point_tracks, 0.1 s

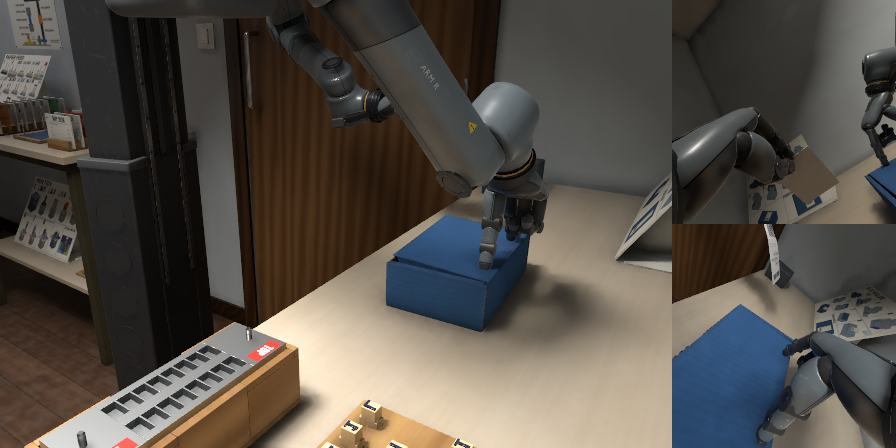R 240 32 767, 1 94 35, 63 -28 73, 72, tips 17 -14 121, 29 105 123, 6 43 75, -13 40 67. L 196 -180 969, 71 65 -26, -44 70 56, 0, tips 17 -36 123, 24 -49 124, 6 -49 125, -13 -47 121. Base. Camera 376, -1 -94 -34
0: (512.3, 163.6, 0.725)
1: (489.7, 256.2, 0.734)
2: (515.6, 236.0, 0.801)
3: (0.017, -0.014, 0.121)
4: (0.029, 0.105, 0.123)
5: (0.006, 0.043, 0.075)
6: (-0.013, 0.040, 0.067)
10: (394.7, 83.6, 0.999)
11: (441.2, 127.2, 0.974)
12: (447.3, 118.2, 0.963)
13: (0.017, -0.036, 0.123)
14: (0.024, -0.049, 0.124)
15: (0.006, -0.049, 0.125)
16: (-0.013, -0.047, 0.121)
base: (0.000, 0.000, 0.000)

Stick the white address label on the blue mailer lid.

0: (515.1, 168.8, 0.724)
1: (492.8, 261.1, 0.734)
2: (517.7, 241.3, 0.799)
3: (0.017, -0.012, 0.122)
4: (0.029, 0.105, 0.124)
10: (395.6, 83.8, 0.999)
11: (442.0, 127.5, 0.974)
12: (448.2, 118.6, 0.963)
13: (0.018, -0.044, 0.121)
14: (0.024, -0.045, 0.123)
15: (0.006, -0.047, 0.124)
